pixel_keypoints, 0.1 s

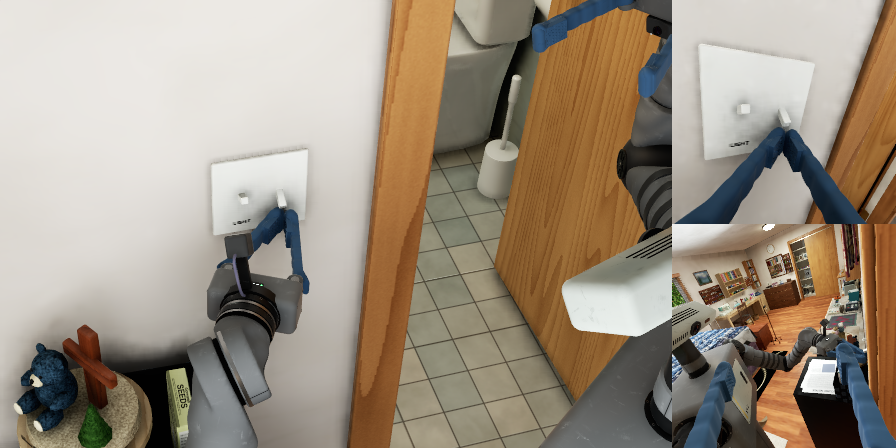R 274 -178 1195, -71 57 -40, -68 -42 60, 124. L -64 -1 1339, 18 -61 77, 98 17 -10, 0. Camera 2100, 5 -72 -70

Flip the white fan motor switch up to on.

R821168500 L422579491453483492437479492
